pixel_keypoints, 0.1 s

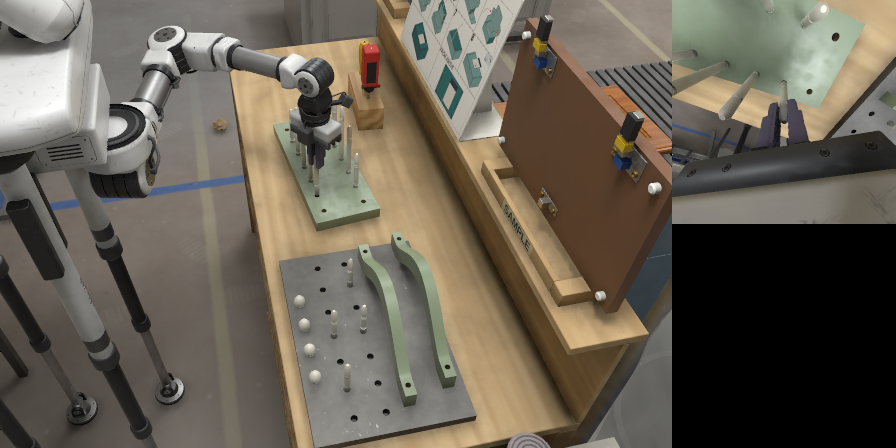R -45 -146 1442, 0 69 72, 77 46 -44, 11. Camera 1079, 0 -69 -72

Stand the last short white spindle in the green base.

R479351509477410507483415510
